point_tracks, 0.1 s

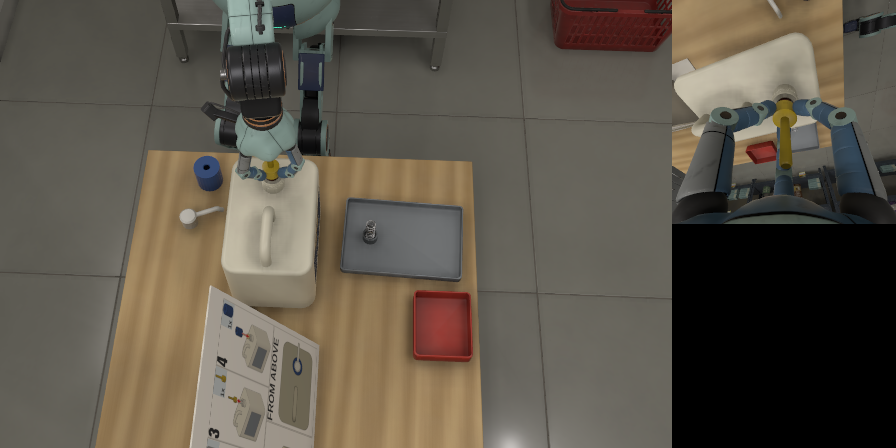R -107 -93 1268, 0 44 90, 77 -57 28, 23, tips 0 -19 146, 17 10 146, -17 10 146. Camera 1310, -1 -45 -89
0: (263.5, 125.1, 1.160)
1: (259.0, 173.5, 1.262)
2: (280.0, 158.9, 1.274)
3: (0.000, -0.019, 0.146)
4: (0.017, 0.010, 0.146)
5: (-0.017, 0.010, 0.146)

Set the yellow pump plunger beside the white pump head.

0: (262.8, 120.8, 1.150)
1: (262.0, 167.3, 1.253)
2: (275.9, 157.7, 1.262)
3: (0.000, -0.011, 0.143)
4: (0.008, 0.005, 0.142)
5: (-0.007, 0.004, 0.141)
